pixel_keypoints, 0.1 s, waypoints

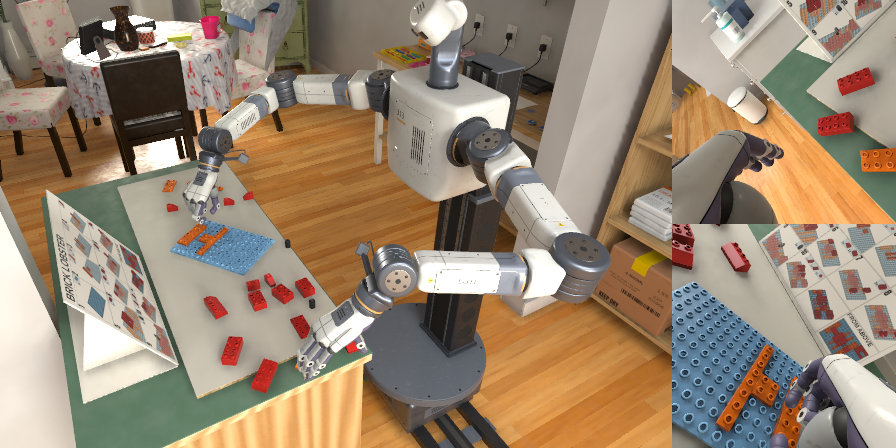R -363 -16 1453, 0 81 59, -41 54 -74, 15, tips 17 26 107, 17 68 107, 6 44 74, -10 40 66, -21 39 59. L -4 247 959, 1 81 59, 95 -19 25, 96, tips 15 12 123, 21 -106 124, 4 -106 125, -13 -107 122, -28 -104 102. Base. Camera 888, -1 -81 -58

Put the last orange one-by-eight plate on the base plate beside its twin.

R363410548372459543367466548t500500500i500500500m500500500r500500499l500500500 L496627500526683500467706500 B500500500
